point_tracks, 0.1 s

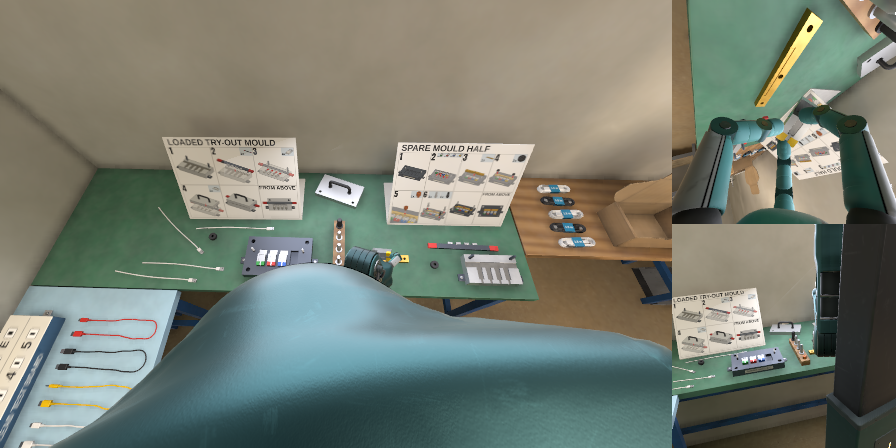R 143 112 784, 37 -19 91, -2 -98 -19, 28, tips 0 -9 143, 25 14 151, -25 15 152. Base. Camera 860, 0 -46 -89
0: (373.1, 274.6, 0.675)
1: (382.2, 267.5, 0.789)
2: (382.4, 252.2, 0.780)
3: (0.000, -0.009, 0.143)
4: (0.025, 0.014, 0.151)
5: (-0.025, 0.015, 0.152)
base: (0.000, 0.000, 0.000)

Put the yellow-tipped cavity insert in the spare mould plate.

0: (367.1, 274.6, 0.675)
1: (373.9, 262.9, 0.790)
2: (375.6, 252.8, 0.781)
3: (0.000, -0.010, 0.143)
4: (-0.004, -0.002, 0.134)
5: (0.005, -0.003, 0.134)
